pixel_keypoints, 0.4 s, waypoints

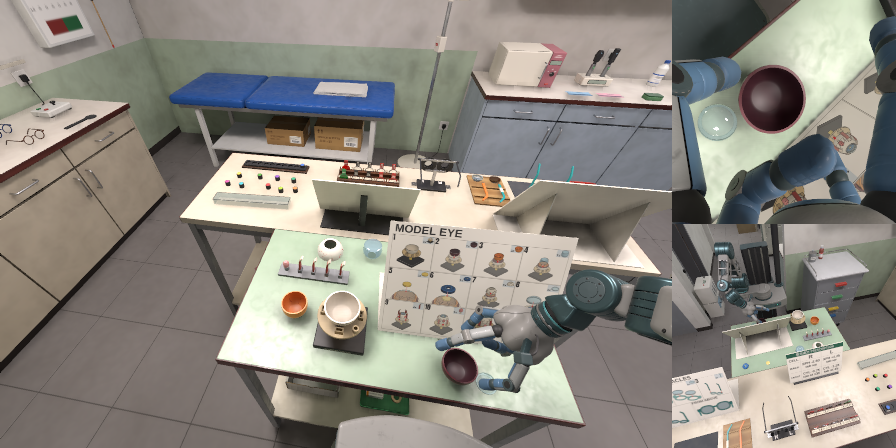R 304 279 615, -45 64 62, 2 -69 72, 96, tips 0 -58 157, 93 0 158, 0 58 158, 24 0 99. Base. Camera 735, 0 -72 -69

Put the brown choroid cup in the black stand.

R666678576632751568617668566t500500500i500500500m500500500r500500500 B500500500
